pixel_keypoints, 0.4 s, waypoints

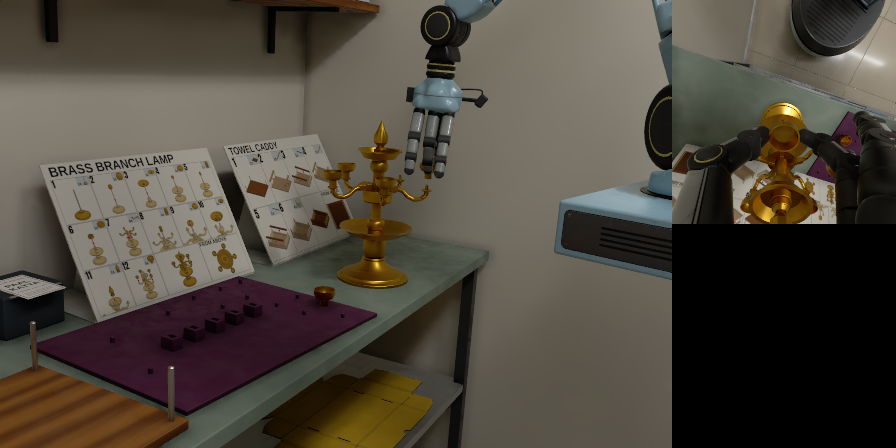R 201 -133 1522, -8 97 23, -24 20 -95, 35, tips 0 -30 175, 30 98 175, 0 28 178, -30 95 176. Camera 476, 5 -97 -23

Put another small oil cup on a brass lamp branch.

R599328502593411498591414507t500514496i500500500m500478493r500501500
